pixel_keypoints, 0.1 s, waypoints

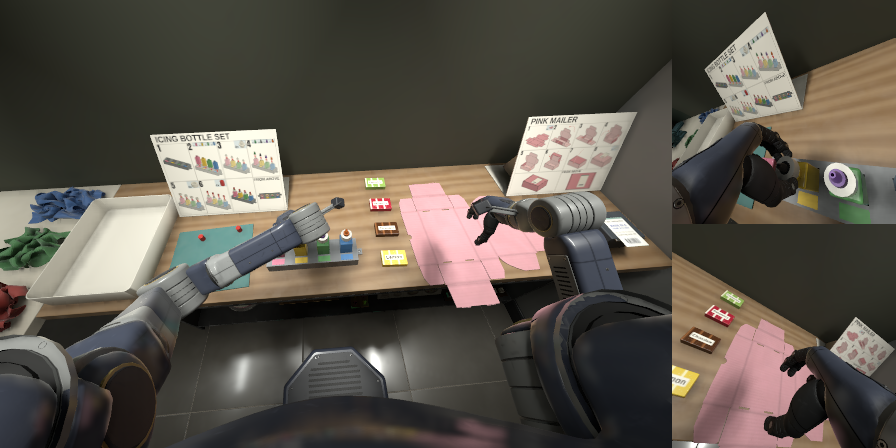R 372 10 595, 0 57 82, 18 -81 56, 68, tips 15 5 125, 24 88 125, 6 89 125, -10 41 66, -21 39 60. L -116 36 684, 0 57 82, 64 63 -44, 27, tips 15 -25 124, 24 -66 125, 6 -67 125, -10 -43 56, -22 -42 51. Base. Camera 710, 0 -57 -82

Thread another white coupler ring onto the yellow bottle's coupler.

R665459500641527495635483503t500500500i500500500m500500500r500500500l500500500 L455482506462525506462512503t501479494i498510497m500511496r500500500l500500500 B500499500
